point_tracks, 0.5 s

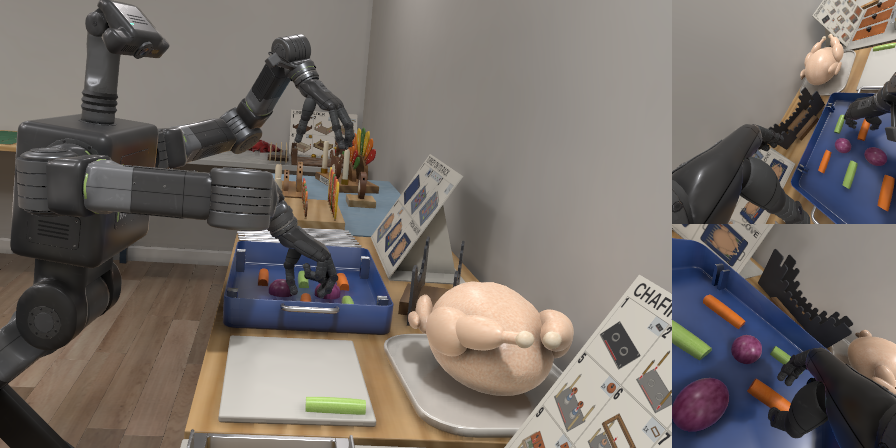R -58 134 1475, -7 97 21, 99 5 11, 39, tips 15 20 124, 24 73 125, 7 74 125, -10 40 64, -21 39 59. L -35 -190 1643, -8 97 21, -87 -17 46, 96, tips 15 12 123, 21 -106 124, 4 -106 125, -13 -107 122, -28 -104 102. Base. Camera 1349, 8 -97 -21
0: (310.8, 231.4, 1.450)
1: (292.4, 287.9, 1.472)
2: (321.2, 289.1, 1.478)
3: (0.015, 0.020, 0.124)
4: (0.024, 0.073, 0.125)
5: (0.007, 0.074, 0.125)
6: (-0.010, 0.040, 0.064)
7: (-0.021, 0.039, 0.059)
10: (323.5, 86.2, 1.618)
11: (298.0, 136.8, 1.670)
12: (341.8, 142.7, 1.616)
13: (0.015, 0.012, 0.123)
14: (0.021, -0.106, 0.124)
15: (0.004, -0.106, 0.125)
16: (-0.013, -0.107, 0.122)
17: (-0.028, -0.104, 0.102)
base: (0.000, 0.000, 0.000)

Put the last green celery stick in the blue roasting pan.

0: (316.1, 206.9, 1.376)
1: (297.3, 267.9, 1.390)
2: (326.0, 266.9, 1.412)
3: (0.015, 0.019, 0.124)
6: (-0.010, 0.040, 0.066)
10: (323.5, 86.2, 1.618)
11: (297.9, 136.7, 1.670)
12: (341.7, 142.7, 1.616)
